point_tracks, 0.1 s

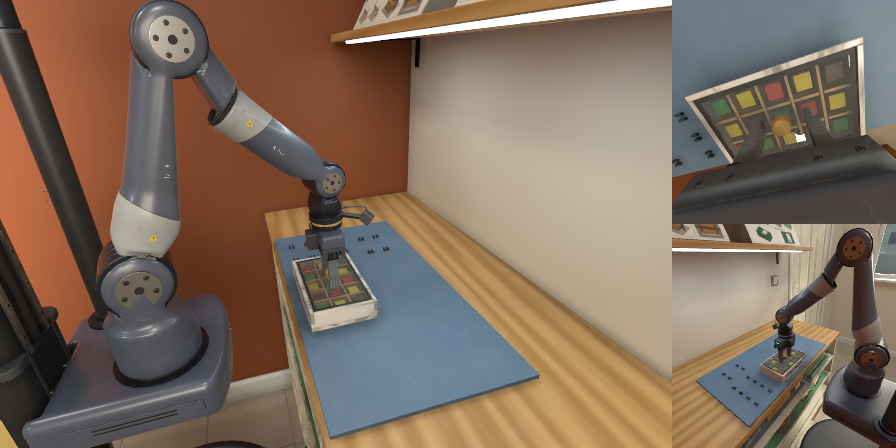R -13 113 819, 5 91 42, 26 39 -88, 55. Base. Camera 509, -5 -91 -42
0: (325.7, 224.9, 0.769)
1: (325.2, 265.6, 0.852)
2: (333.5, 283.0, 0.786)
base: (0.000, 0.000, 0.000)

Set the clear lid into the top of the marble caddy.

0: (325.3, 219.1, 0.764)
1: (324.9, 260.6, 0.847)
2: (333.2, 277.7, 0.781)
base: (0.000, 0.000, -0.001)
